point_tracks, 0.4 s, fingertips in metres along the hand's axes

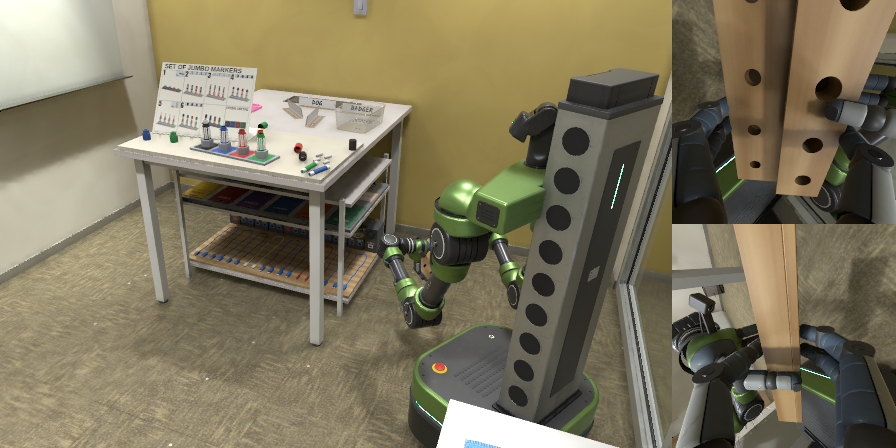R 406 121 2070, -76 65 6, 58 64 50, 30, tips 0 -24 145, 12 23 146, -12 23 146. L 385 163 2050, 64 58 50, 71 -69 -12, 105, tips 0 61 147, 12 -60 147, -12 -61 147. Base. Camera 1437, 2 -89 -45
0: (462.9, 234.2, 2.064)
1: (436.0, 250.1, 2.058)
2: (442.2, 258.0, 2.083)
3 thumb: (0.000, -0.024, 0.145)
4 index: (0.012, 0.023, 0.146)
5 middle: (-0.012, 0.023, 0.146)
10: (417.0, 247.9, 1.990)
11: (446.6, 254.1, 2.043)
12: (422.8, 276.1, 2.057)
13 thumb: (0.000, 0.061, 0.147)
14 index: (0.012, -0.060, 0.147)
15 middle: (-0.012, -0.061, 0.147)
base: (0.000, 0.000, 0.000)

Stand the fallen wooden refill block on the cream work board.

0: (463.2, 234.1, 2.064)
1: (435.7, 249.3, 2.056)
2: (442.9, 258.5, 2.085)
3 thumb: (0.000, -0.030, 0.145)
4 index: (0.012, 0.027, 0.146)
5 middle: (-0.012, 0.028, 0.146)
10: (416.9, 247.9, 1.990)
11: (445.0, 255.3, 2.043)
12: (424.2, 274.8, 2.056)
13 thumb: (0.000, 0.026, 0.148)
14 index: (0.012, -0.023, 0.146)
15 middle: (-0.012, -0.023, 0.146)
